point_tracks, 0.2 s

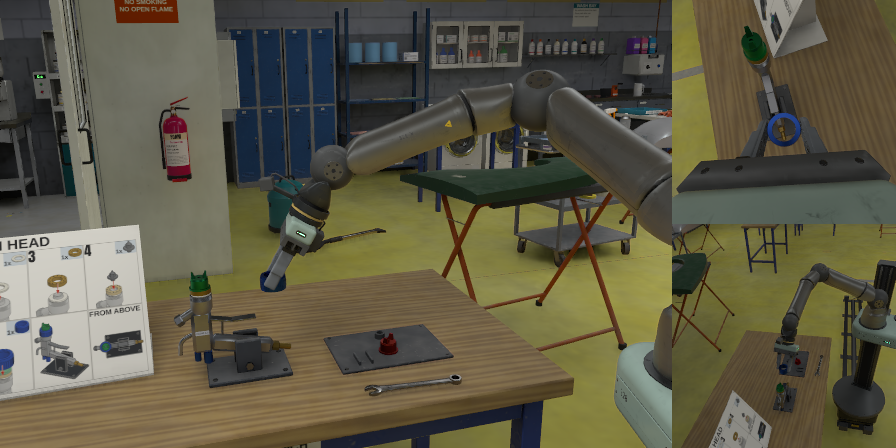R -114 94 1061, -48 86 19, -8 -25 96, 45. Base. Camera 1383, -2 -97 -26
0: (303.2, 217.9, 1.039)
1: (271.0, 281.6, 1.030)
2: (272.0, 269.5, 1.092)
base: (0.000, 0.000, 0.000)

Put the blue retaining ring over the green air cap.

0: (279.3, 201.8, 1.028)
1: (249.8, 266.8, 1.014)
2: (245.5, 257.3, 1.065)
